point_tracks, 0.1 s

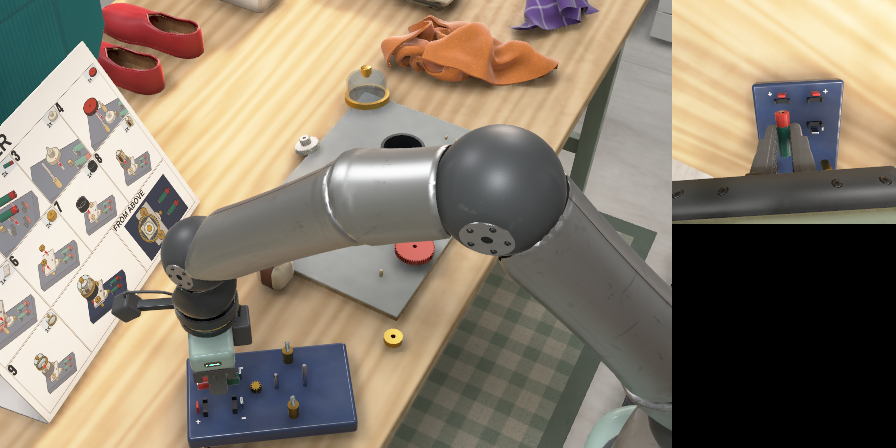R -141 184 1117, -1 69 73, -16 -72 68, 13. Base. Camera 1027, 0 -69 -73
0: (207.3, 314.6, 1.030)
1: (217.7, 388.0, 1.106)
2: (215.8, 365.3, 1.128)
base: (0.000, 0.000, 0.000)

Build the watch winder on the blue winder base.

0: (206.8, 324.9, 1.040)
1: (216.4, 392.5, 1.120)
2: (215.8, 378.5, 1.134)
